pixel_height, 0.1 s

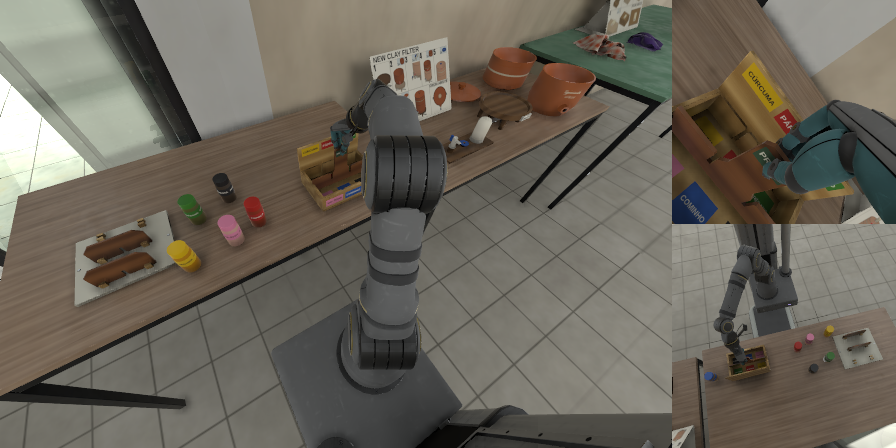R 15 463 612, 2 100 3, -64 -1 77, 0, tips 14 33 104, 17 45 105, 4 43 105. Base. Camera 595, 0 80 60, 100 0 0

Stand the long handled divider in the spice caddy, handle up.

R340154118500500500501t505535478i498477487m500486492 B500500500
